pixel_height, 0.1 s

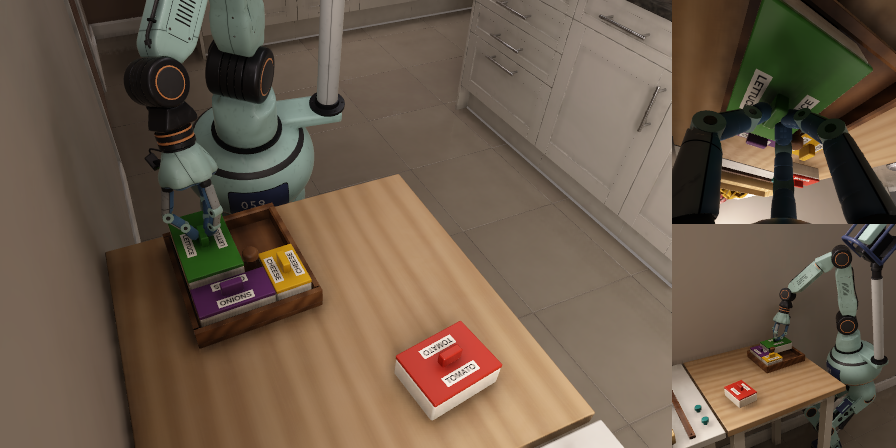R -221 638 678, 19 95 -25, 90 -6 42, 7, tips 0 -22 146, 4 2 146, -6 3 145. Base. Camera 744, 0 68 73, 100 0 0

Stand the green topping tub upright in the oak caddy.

R206228100500500500503t500515493i481489485m518490487 B500500500
